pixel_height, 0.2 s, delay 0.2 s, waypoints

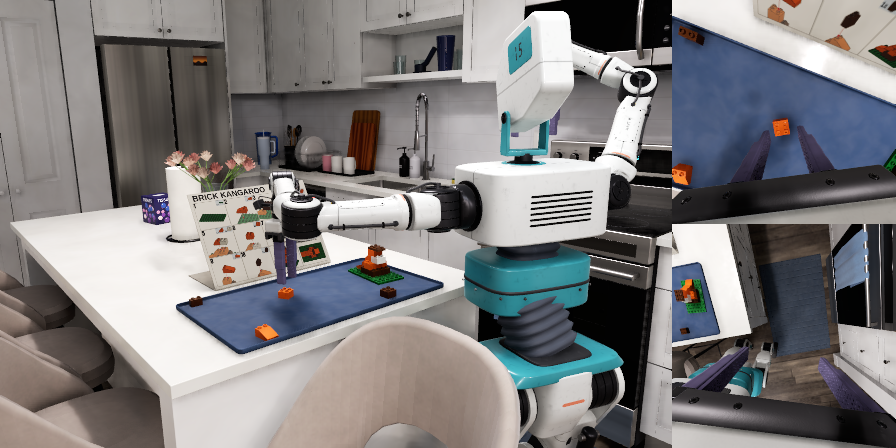R 594 104 1661, 0 100 0, 94 0 34, 128. L -146 464 1425, 0 100 0, 39 0 92, 50. Base. Camera 527, -1 22 98, 100 2 0

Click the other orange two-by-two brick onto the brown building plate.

R533131423 L284281049500499500500 B500500500
